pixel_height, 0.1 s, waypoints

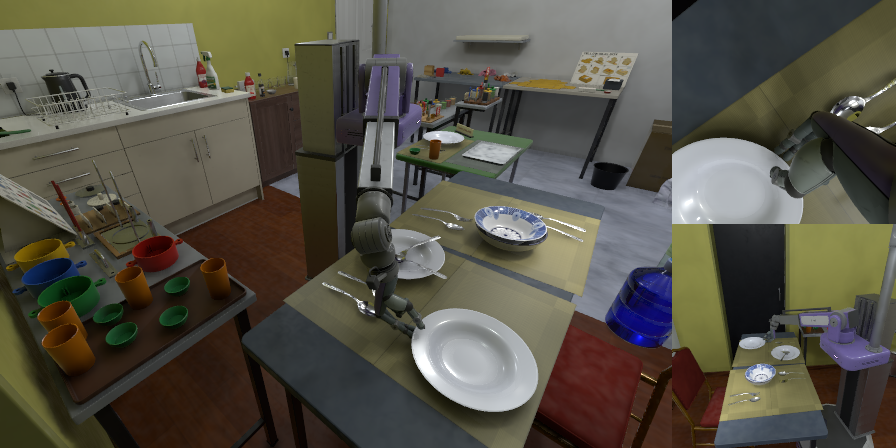R 154 577 492, 76 53 -37, -48 85 23, 17, tips 15 32 122, 24 63 123, 6 63 123, -9 31 78, -18 32 71. Base. Camera 609, -1 53 85, 100 3 0

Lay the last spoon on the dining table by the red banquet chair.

R400312063500500500499t500500500i500500500m500499500r500500499l501500500 B500500500
